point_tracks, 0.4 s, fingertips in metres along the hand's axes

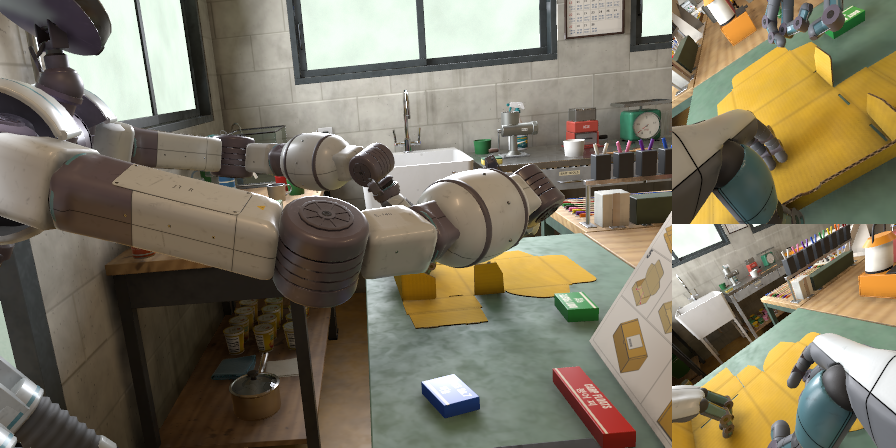R 317 42 1258, -47 53 70, 80 -8 59, 30, tips 24 23 135, 24 93 136, 8 54 93. L 169 97 1400, -13 97 21, -99 -12 -5, 67, tips 21 -15 153, 30 -102 154, 6 -102 154. Base. Camera 1280, -9 -97 -23
0: (524.4, 211.7, 1.174)
1: (477.1, 243.8, 1.243)
2: (492.6, 241.5, 1.273)
3 thumb: (0.024, 0.023, 0.135)
4 index: (0.024, 0.093, 0.136)
5 middle: (0.008, 0.054, 0.093)
10: (414.8, 214.7, 1.375)
11: (388.7, 262.1, 1.398)
12: (424.9, 266.4, 1.403)
13 thumb: (0.021, -0.015, 0.153)
14 index: (0.030, -0.102, 0.154)
15 middle: (0.006, -0.102, 0.154)
base: (0.000, 0.000, 0.000)

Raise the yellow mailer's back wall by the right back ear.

0: (529.2, 223.3, 1.164)
1: (478.4, 243.3, 1.248)
2: (496.3, 245.4, 1.271)
3 thumb: (0.024, 0.023, 0.134)
4 index: (0.024, 0.094, 0.136)
10: (416.4, 224.1, 1.381)
11: (387.4, 269.3, 1.404)
12: (422.6, 275.7, 1.410)
13 thumb: (0.021, -0.017, 0.153)
14 index: (0.030, -0.103, 0.155)
